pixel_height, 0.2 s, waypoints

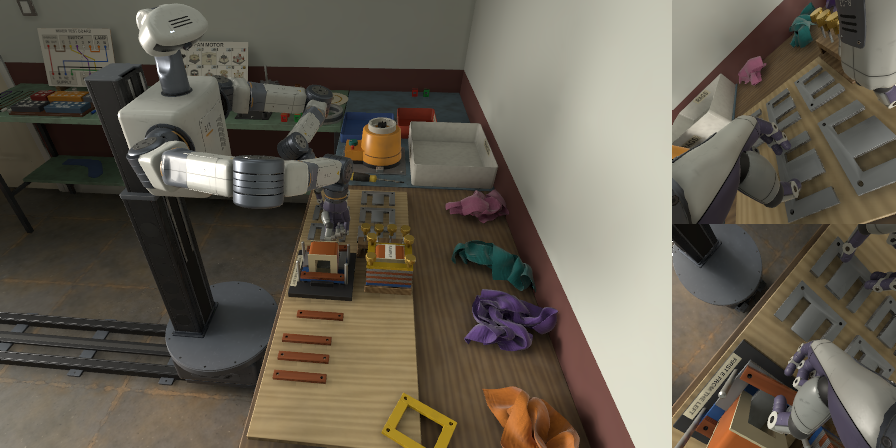R -33 745 869, -7 71 -70, 3 70 71, 17, tips 17 24 106, 18 69 108, 6 44 74, -10 41 66, -21 39 59. L -26 750 1086, 4 100 0, -100 4 3, 42, tips 15 -19 124, 24 -75 125, 6 -76 125, -10 -40 66, -21 -39 59. Base. Camera 807, -1 61 79, 100 2 0

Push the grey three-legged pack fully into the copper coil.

R329239054539504493500t500501501i500500500m500500499r500500500l500500500 L330202057500500500501t500500500i500500500m500500500r500500499l500500500 B500500500
